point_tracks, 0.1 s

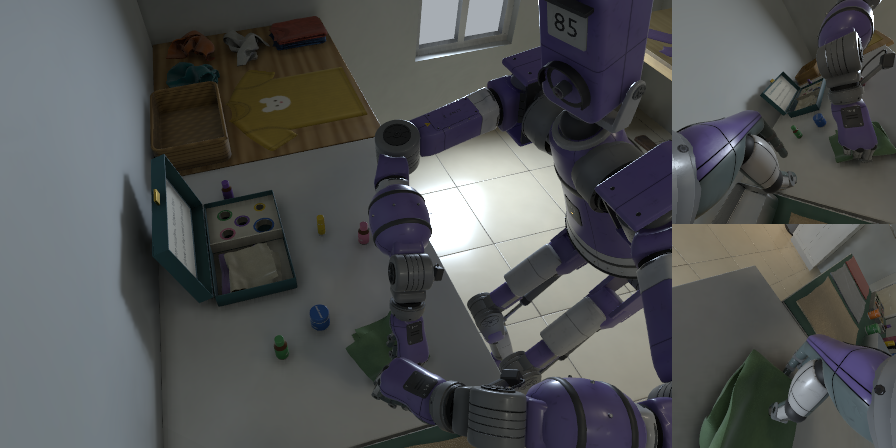R 127 274 1039, -30 51 80, 35 84 -40, 28, tips 15 17 124, 15 77 126, 6 43 74, -10 40 66. L 97 275 815, -15 55 82, 76 60 -26, 13, tips 15 -27 124, 15 -67 126, 6 -44 74, -10 -40 66. Base. Camera 971, -5 -69 -72
0: (422.8, 337.2, 0.942)
1: (392.2, 345.5, 1.048)
2: (401.6, 367.8, 1.029)
3: (0.015, 0.017, 0.124)
4: (0.015, 0.077, 0.126)
5: (0.006, 0.043, 0.074)
6: (-0.010, 0.040, 0.066)
10: (416.9, 370.4, 0.717)
11: (403.8, 401.2, 0.811)
12: (387.4, 386.9, 0.820)
13: (0.015, -0.027, 0.124)
14: (0.015, -0.067, 0.126)
15: (0.006, -0.044, 0.074)
16: (-0.010, -0.040, 0.066)
base: (0.000, 0.000, 0.000)

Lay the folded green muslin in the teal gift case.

0: (422.7, 337.9, 0.941)
1: (392.1, 346.1, 1.047)
2: (401.5, 368.4, 1.028)
3: (0.015, 0.016, 0.124)
4: (0.015, 0.076, 0.126)
10: (416.8, 370.4, 0.717)
11: (403.8, 401.2, 0.811)
12: (387.3, 386.9, 0.820)
15: (0.006, -0.044, 0.073)
